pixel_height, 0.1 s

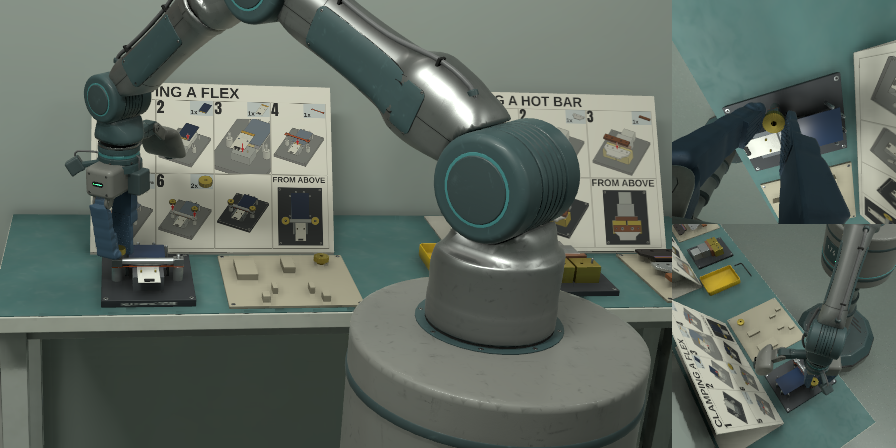R -292 663 1634, 2 100 5, 38 -5 92, 24. Camera 727, 2 34 94, 100 -7 0

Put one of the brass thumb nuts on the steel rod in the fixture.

R120245066501500500490
